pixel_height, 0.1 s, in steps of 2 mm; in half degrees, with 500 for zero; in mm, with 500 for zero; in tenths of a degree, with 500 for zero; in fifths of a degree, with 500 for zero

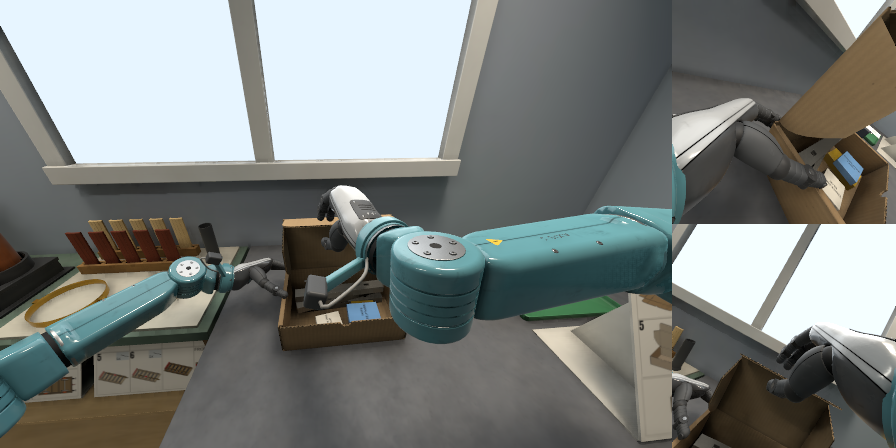R -17 187 330, -38 68 62, -7 -69 72, 29, tips 15 24 124, 21 69 125, 4 68 125. L -111 396 415, 90 36 -26, -23 -12 -97, 96, tips 33 9 123, 21 -105 124, 4 -106 125. Base. Head 0 29. Camera 1257, 0 48 88, 100 0 0

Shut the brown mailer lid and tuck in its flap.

R319218544471491508531t500482501i500517501m500518501 L290287426502501502499t483506499i500500500m500500501 B500500500
